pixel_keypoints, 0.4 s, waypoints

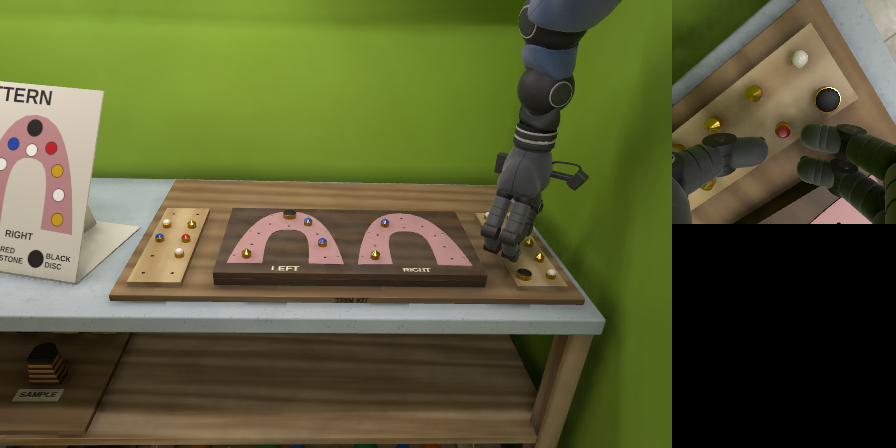R 291 38 887, -3 88 47, -62 35 -70, 24, tips 0 -25 158, 15 23 160, -15 22 160. Base. Camera 484, 4 -88 -47

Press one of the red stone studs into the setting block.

R687440502677531500667544506t500506500i500495500m500495500 B500500500
